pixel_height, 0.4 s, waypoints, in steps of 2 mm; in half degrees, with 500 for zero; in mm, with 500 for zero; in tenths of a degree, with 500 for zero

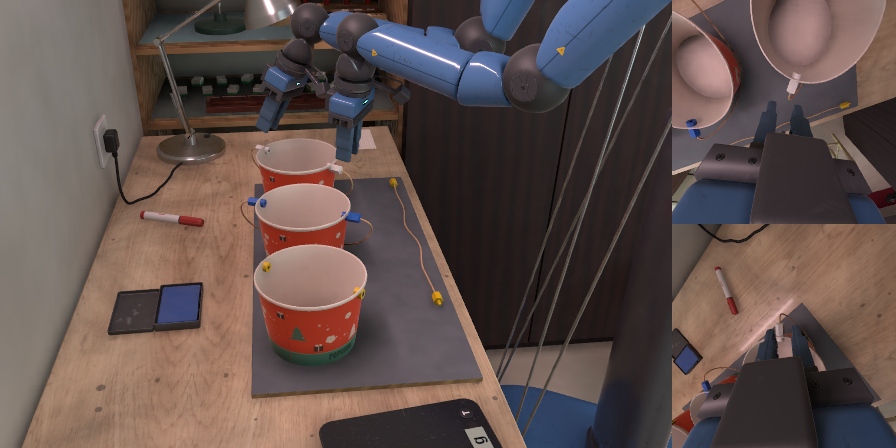R -144 517 1317, -41 91 4, 42 15 89, 23. L 18 518 1179, -8 99 12, 43 -7 90, 23. Base. Camera 1506, 0 50 87, 100 1 0

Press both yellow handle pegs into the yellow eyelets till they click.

R292119496519460499500 L363158496515458509500 B500500500
